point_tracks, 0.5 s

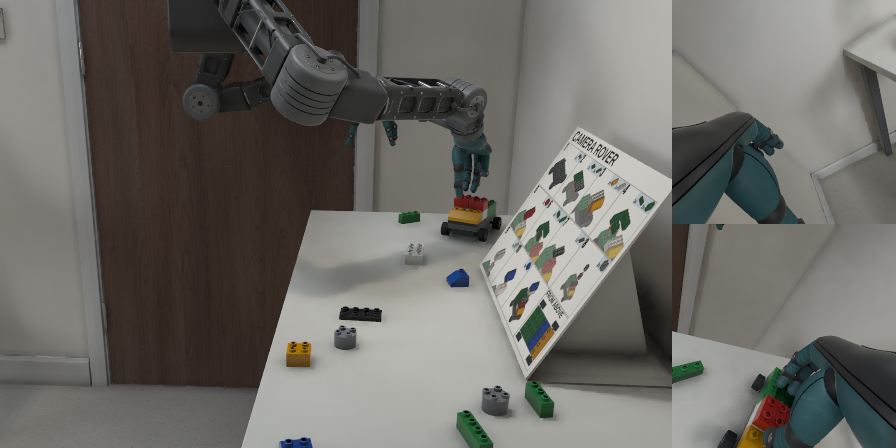R 270 -75 1483, -3 96 28, 49 -23 84, 47, tips 15 16 124, 24 78 125, 6 78 125, -10 41 65. L 92 -219 1873, -1 96 29, -100 1 -6, 96, tips 15 12 123, 21 -106 124, 4 -106 125, -13 -107 122. Base. Camera 449, 1 -96 -29
0: (468.6, 130.3, 1.449)
1: (458.3, 190.4, 1.455)
2: (469.2, 184.4, 1.511)
3: (0.015, 0.016, 0.124)
4: (0.024, 0.078, 0.125)
5: (0.006, 0.078, 0.125)
6: (-0.010, 0.041, 0.065)
10: (370.6, 94.6, 1.838)
11: (347.7, 140.4, 1.869)
12: (391.3, 140.2, 1.876)
13: (0.015, 0.012, 0.123)
14: (0.021, -0.106, 0.124)
15: (0.004, -0.106, 0.125)
16: (-0.013, -0.107, 0.122)
base: (0.000, 0.000, 0.000)

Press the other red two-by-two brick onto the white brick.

0: (472.5, 127.7, 1.468)
1: (462.4, 187.0, 1.474)
2: (473.0, 181.2, 1.530)
3: (0.015, 0.015, 0.124)
6: (-0.010, 0.040, 0.066)
10: (370.6, 94.6, 1.838)
11: (347.8, 140.4, 1.869)
12: (391.4, 140.3, 1.876)
